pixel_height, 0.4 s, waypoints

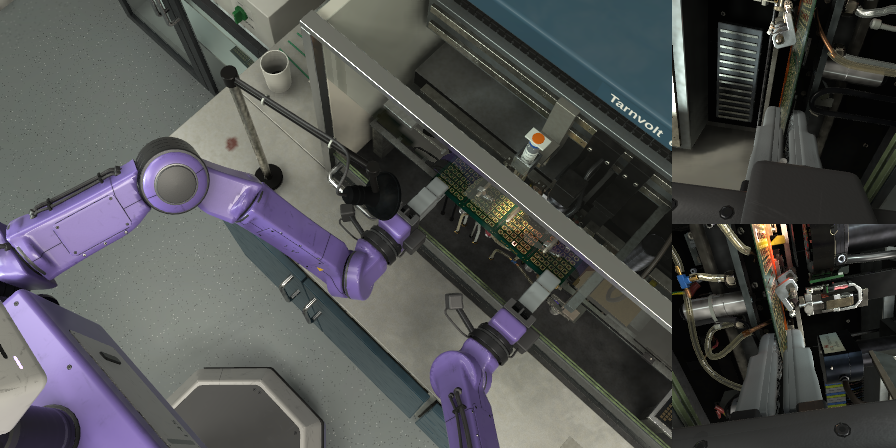R 280 1046 262, 71 1 71, 1 -100 1, 8. L 114 1046 426, 70 2 71, -1 100 -1, 8. Camera 1173, -5 94 33, 100 6 0

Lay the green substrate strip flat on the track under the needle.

R538290128497500503501 L429196127497500503501
